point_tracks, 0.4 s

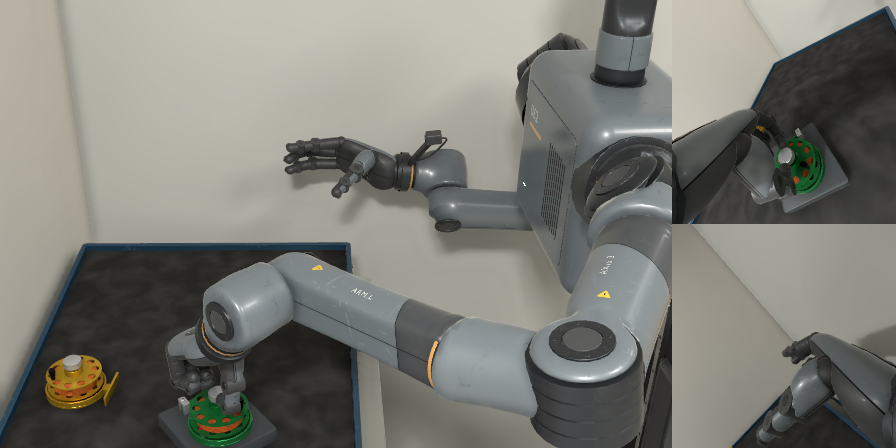R -33 -84 1434, -78 36 -52, -62 -55 55, 96, tips 17 -13 122, 29 106 123, 6 107 125, -18 107 121. L -149 213 1099, 0 88 48, 66 36 -66, 10, tips 17 -28 107, 26 -65 109, 6 -44 74, -13 -40 66. Base. Camera 783, 0 -88 -48
0: (371.2, 147.0, 1.496)
1: (337.2, 189.7, 1.402)
2: (292.7, 152.0, 1.466)
3: (0.017, -0.013, 0.122)
4: (0.029, 0.106, 0.123)
5: (0.006, 0.107, 0.125)
6: (-0.018, 0.107, 0.121)
10: (206.3, 316.0, 1.042)
11: (220.2, 403.4, 1.089)
12: (206.2, 391.5, 1.109)
13: (0.017, -0.028, 0.107)
14: (0.026, -0.065, 0.109)
15: (0.006, -0.044, 0.074)
16: (-0.013, -0.040, 0.066)
base: (0.000, 0.000, 0.000)

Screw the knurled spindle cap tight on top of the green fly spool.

0: (371.0, 147.0, 1.497)
1: (336.9, 189.6, 1.402)
2: (292.5, 152.0, 1.467)
10: (208.2, 315.8, 1.042)
11: (222.0, 401.2, 1.093)
12: (207.0, 392.4, 1.107)
13: (0.018, -0.031, 0.106)
14: (0.025, -0.059, 0.106)
15: (0.006, -0.044, 0.073)
16: (-0.013, -0.040, 0.065)
